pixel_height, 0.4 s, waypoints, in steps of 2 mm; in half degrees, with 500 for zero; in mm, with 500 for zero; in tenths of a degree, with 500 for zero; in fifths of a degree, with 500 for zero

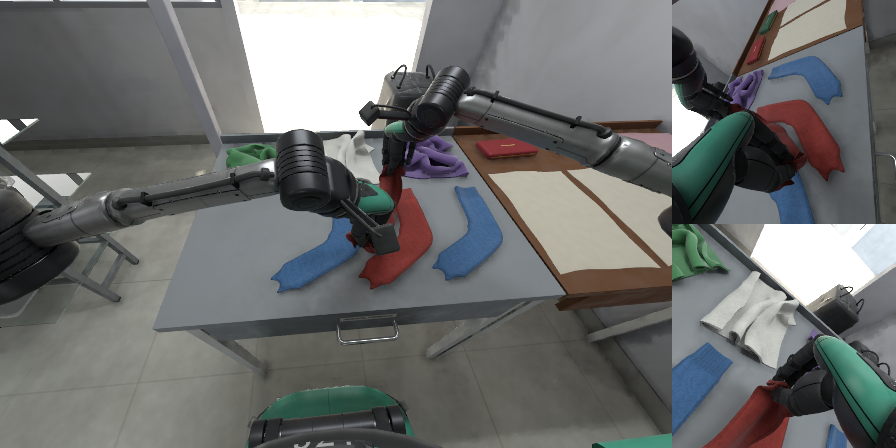R 130 346 454, 1 100 -2, -11 2 99, 0, tips 16 37 125, 22 52 126, 5 50 127, -12 47 122, -28 49 109. L 62 346 249, 2 100 1, -77 2 -64, 0, tips 13 -37 125, 18 -51 125, 3 -49 125, -12 -47 122, -27 -49 109. Base. Head -5 42. Camera 1266, 1 77 63, 100 -1 0

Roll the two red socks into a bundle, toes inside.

R414172455500500500500t502524490i498487495m500491496r500501500l500501500 L401244455500500500501t504477491i501513495m501507497r500500500l500499500 E500501
